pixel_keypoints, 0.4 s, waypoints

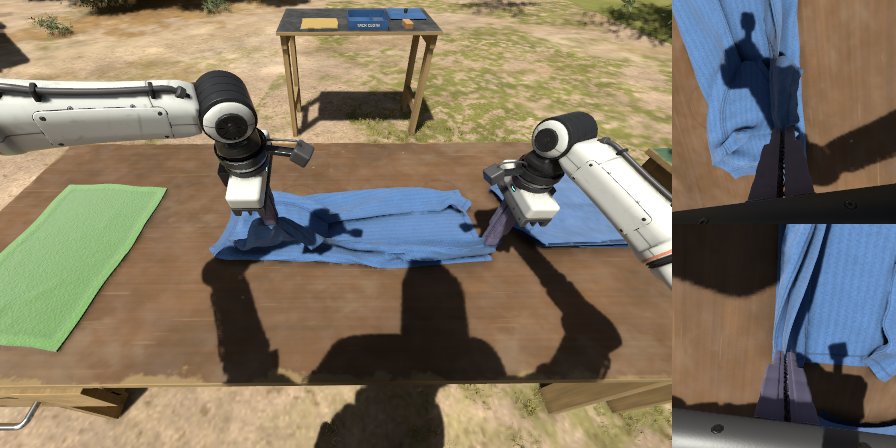R 343 30 629, 0 63 77, -1 -77 63, 2. L -128 -14 556, 0 46 89, 2 89 -46, 3. Base. Head 0 49. Camera 1365, 0 -66 -75

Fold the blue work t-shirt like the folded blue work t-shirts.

R685476470659538474656529469 L411465411428531418429519417 B500500500
